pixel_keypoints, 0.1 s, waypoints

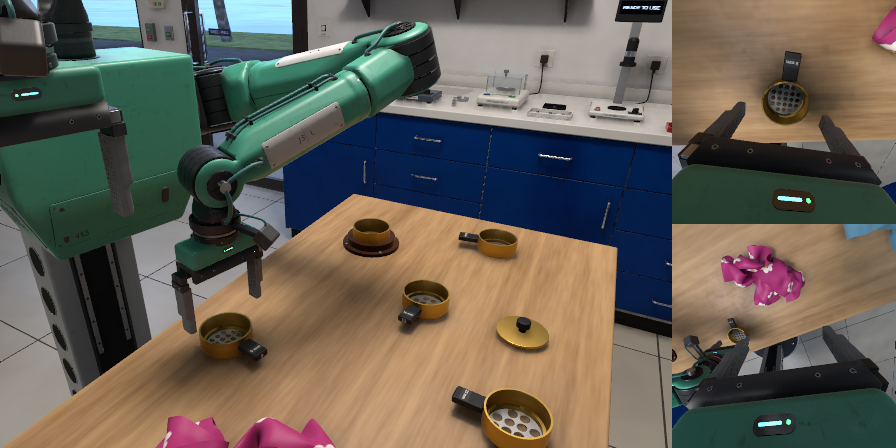R -234 -1 395, -1 90 43, -66 32 -68, 110. L -170 124 730, -2 90 44, -66 32 -68, 110. Base. Camera 497, 0 -90 -43

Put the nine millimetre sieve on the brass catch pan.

R177270502292462501133538502 L375521496346657495417600495 B500499500
